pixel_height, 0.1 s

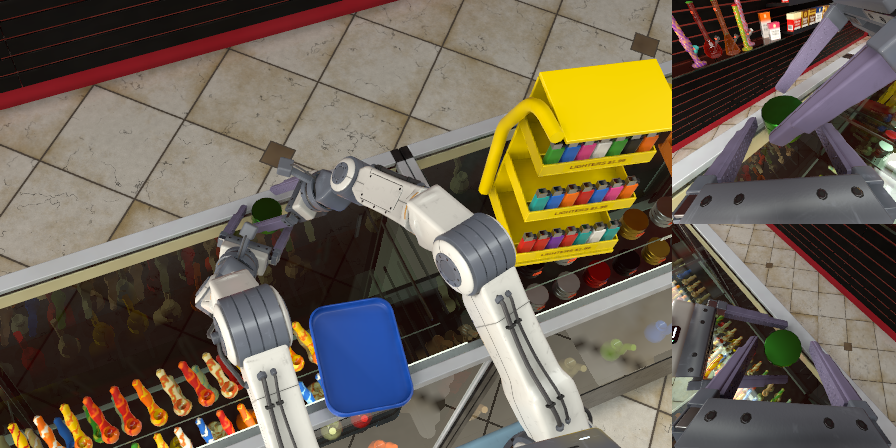R -24 1401 828, -59 78 22, 36 0 93, 76. L -28 1432 823, 27 42 87, 95 0 -30, 80. Camera 1449, 6 87 49, 100 -7 0

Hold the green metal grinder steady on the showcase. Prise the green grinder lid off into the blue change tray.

R267207048500500500500 L265218016
